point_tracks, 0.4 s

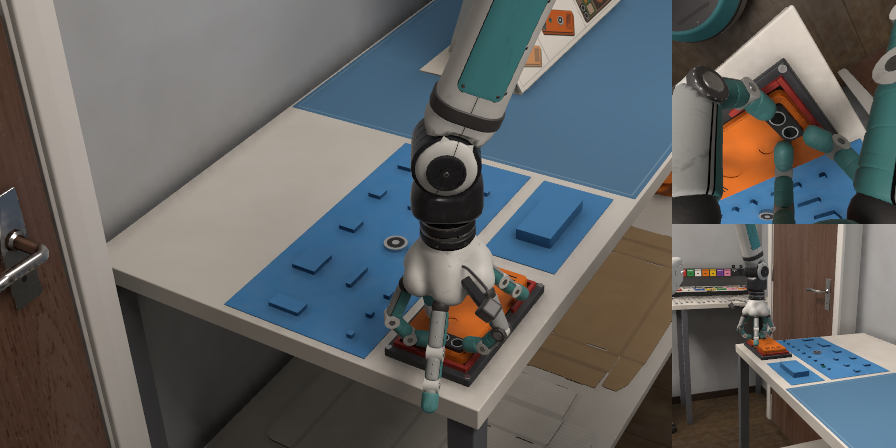R 131 136 1282, 8 82 56, -83 -26 50, 34, tips 0 -24 132, 109 -35 133, 15 20 132, -15 20 132, -109 -35 133. Base. Camera 874, -6 -82 -57
0: (447.3, 256.8, 1.215)
1: (470.2, 348.8, 1.269)
2: (429.0, 334.1, 1.296)
3: (0.000, -0.024, 0.132)
4: (0.109, -0.035, 0.133)
5: (0.015, 0.020, 0.132)
6: (-0.015, 0.020, 0.132)
7: (-0.109, -0.035, 0.133)
base: (0.000, 0.000, 0.000)

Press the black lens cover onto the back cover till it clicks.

0: (447.2, 256.8, 1.215)
1: (472.4, 349.6, 1.268)
2: (426.6, 333.3, 1.297)
3: (0.000, -0.029, 0.132)
4: (0.111, -0.036, 0.131)
5: (0.017, 0.023, 0.132)
6: (-0.017, 0.023, 0.132)
7: (-0.111, -0.036, 0.131)
